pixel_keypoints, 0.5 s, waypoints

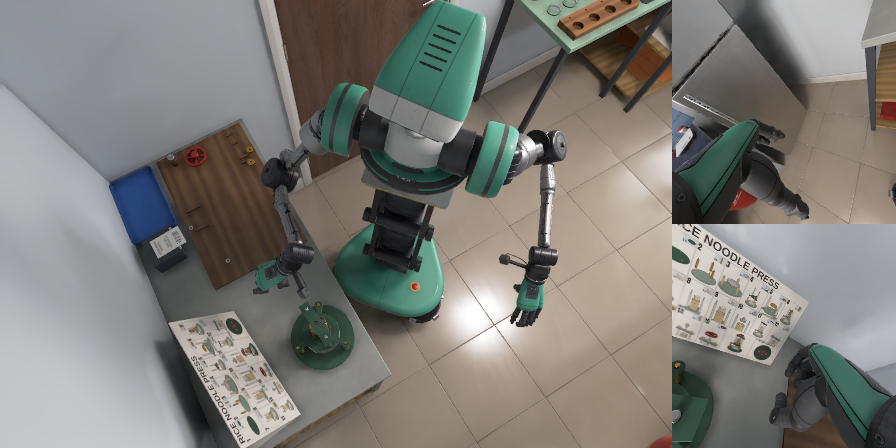R -189 198 1398, 3 39 92, -95 29 -9, 14, tips 17 27 106, 17 68 108, 6 43 74, -10 40 66, -22 39 59. L 575 258 1475, 5 37 93, 18 -92 36, 96, tips 15 12 123, 21 -101 126, 4 -106 126, -13 -107 122, -28 -104 102. Base. Camera 1609, -5 -39 -92

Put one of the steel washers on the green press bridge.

R411560571423576564415577566t500500501i500497500m500500500r500500500l501500500 L689606500t500500500i500496499m500500500l500500500 B500500500
